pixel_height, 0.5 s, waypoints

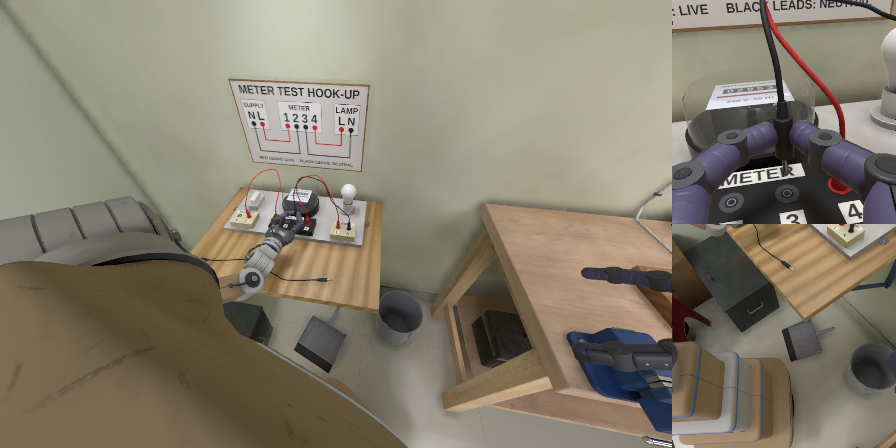R 295 248 111, -58 68 44, 71 16 69, 126, tips 0 -74 146, 0 74 147. L -148 551 591, 32 3 95, 95 1 -32, 5, tips 0 11 145, 0 -11 146. Base. Camera 647, 0 71 70, 100 0 0

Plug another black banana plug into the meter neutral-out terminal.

R595306399 L295217076500500502495t500476487i500535477 B500500500
